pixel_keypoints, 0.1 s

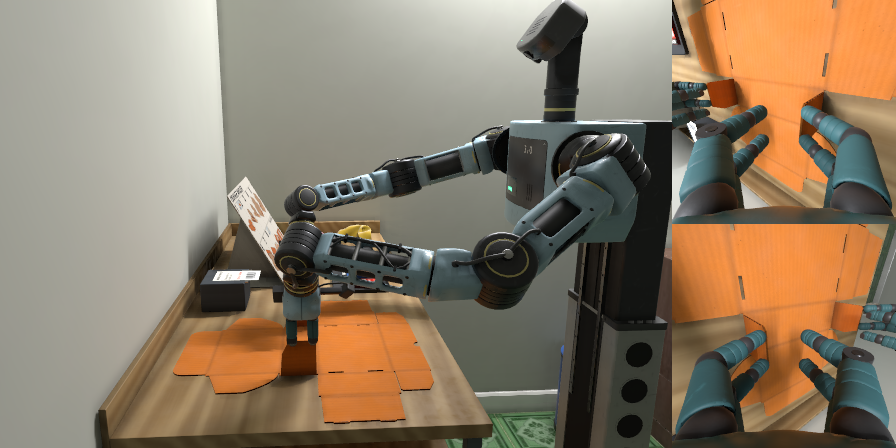R -75 155 1143, 3 94 -34, 4 -34 -94, 35, tips 18 -26 131, 19 25 131, -19 25 131, -19 -25 131. L -63 196 956, -3 70 71, 5 71 -70, 34, tips 19 25 131, 19 -25 131, -19 -25 131, -19 26 131. Base. Camera 490, -1 -98 -22

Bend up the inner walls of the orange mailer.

R477509544478585547479576543t500500500i500500500m500500500r500501500 L482601435483682441482642443t500500501i500500500m500500500r500500500 B500500500
